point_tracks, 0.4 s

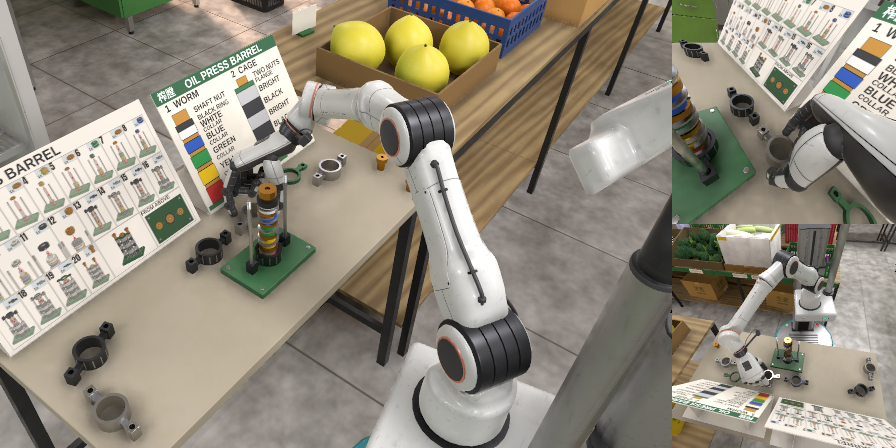R -192 -31 1410, -7 92 38, -100 -8 1, 46, tips 21 20 176, 21 113 178, 9 62 105, -14 57 94, -31 55 84. Base. Camera 959, 6 -74 -67
0: (253.4, 160.0, 1.365)
1: (266.4, 211.0, 1.410)
2: (238.1, 208.6, 1.411)
3: (0.021, 0.020, 0.176)
4: (0.021, 0.113, 0.178)
5: (0.009, 0.062, 0.105)
6: (-0.014, 0.057, 0.094)
7: (-0.031, 0.055, 0.084)
base: (0.000, 0.000, 0.000)

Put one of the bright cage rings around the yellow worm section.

0: (253.5, 159.8, 1.364)
1: (264.8, 210.6, 1.410)
2: (239.8, 208.5, 1.410)
3: (0.021, 0.025, 0.176)
4: (0.021, 0.108, 0.178)
7: (-0.030, 0.055, 0.084)
